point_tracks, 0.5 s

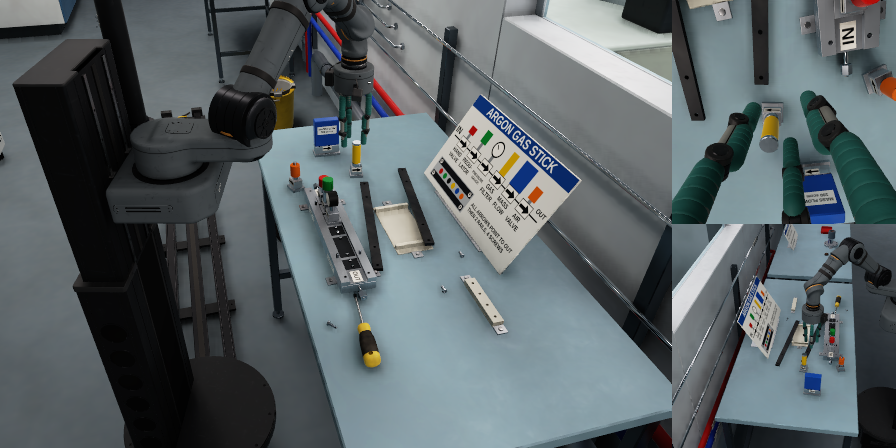R 43 -230 1496, -1 81 59, -68 43 -59, 46. Base. Camera 846, 0 -81 -59
0: (352.2, 94.5, 1.426)
1: (359.3, 132.8, 1.516)
2: (342.7, 141.1, 1.477)
base: (0.000, 0.000, 0.000)

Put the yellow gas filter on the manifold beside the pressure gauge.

0: (356.3, 93.0, 1.481)
1: (360.5, 128.8, 1.576)
2: (350.3, 138.8, 1.528)
